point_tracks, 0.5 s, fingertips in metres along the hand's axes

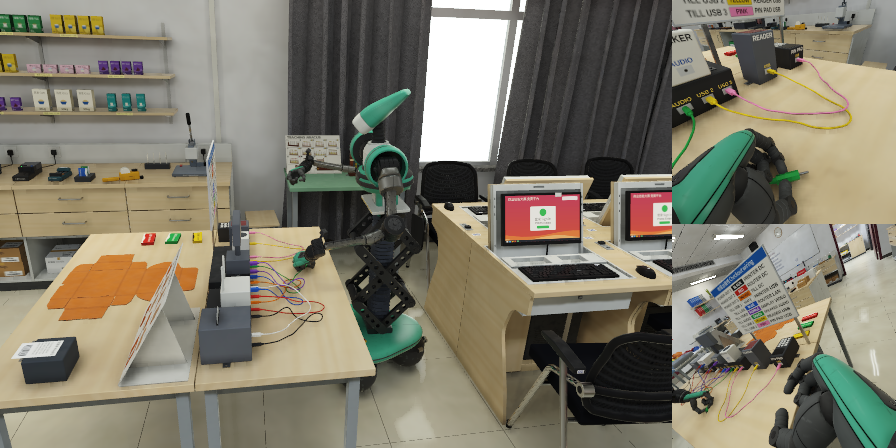R -211 -230 2661, 24 69 -68, -96 7 -27, 9, tips 17 30 106, 18 65 108, 7 43 74, -10 40 66, -21 39 59. L -131 193 2158, 17 64 75, 93 15 -34, 0, tips 18 -35 106, 20 -56 108, 6 -44 67, -9 -40 60, -21 -40 54. Base. Camera 934, 3 -94 -35
0: (292.7, 167.6, 2.743)
1: (299.3, 180.9, 2.665)
2: (294.0, 181.2, 2.657)
3 thumb: (0.017, 0.030, 0.106)
4 index: (0.018, 0.065, 0.108)
5 middle: (0.007, 0.043, 0.074)
6 ring: (-0.010, 0.040, 0.066)
7 little: (-0.021, 0.039, 0.059)
10: (299.4, 250.5, 2.068)
11: (307.6, 266.9, 2.155)
12: (303.4, 266.0, 2.162)
13 thumb: (0.018, -0.035, 0.106)
14 index: (0.020, -0.056, 0.108)
15 middle: (0.006, -0.044, 0.067)
16 ring: (-0.009, -0.040, 0.060)
17 little: (-0.021, -0.040, 0.054)
base: (0.000, 0.000, 0.000)

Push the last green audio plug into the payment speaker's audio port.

0: (292.7, 167.6, 2.743)
1: (299.2, 181.0, 2.665)
2: (294.0, 181.2, 2.657)
10: (299.5, 247.6, 2.063)
11: (307.6, 264.1, 2.151)
12: (303.5, 263.3, 2.157)
13 thumb: (0.019, -0.044, 0.101)
14 index: (0.021, -0.048, 0.103)
15 middle: (0.006, -0.044, 0.064)
16 ring: (-0.009, -0.041, 0.057)
17 little: (-0.021, -0.041, 0.052)
